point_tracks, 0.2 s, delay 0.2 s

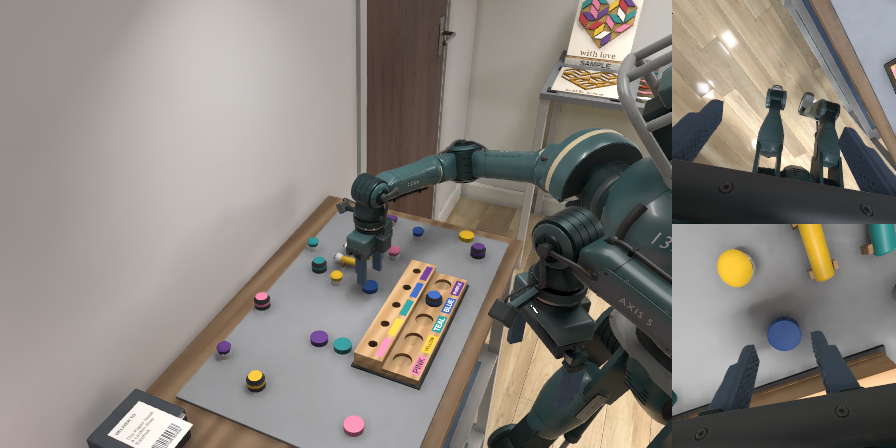R 74 106 1367, 3 83 56, 59 -47 66, 51. L 270 188 826, 3 83 56, -28 -53 80, 110. Base. Camera 913, -3 -83 -56
0: (368.9, 226.2, 1.299)
1: (359.7, 279.5, 1.343)
2: (377.4, 262.9, 1.390)
10: (553.0, 295.8, 0.759)
11: (512.9, 331.5, 0.878)
12: (565.6, 401.6, 0.774)
base: (0.000, 0.000, 0.000)

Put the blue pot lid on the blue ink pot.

0: (368.9, 232.9, 1.309)
1: (359.7, 285.5, 1.353)
2: (377.2, 268.9, 1.400)
10: (553.0, 295.8, 0.759)
11: (512.8, 331.5, 0.878)
12: (565.5, 401.6, 0.774)
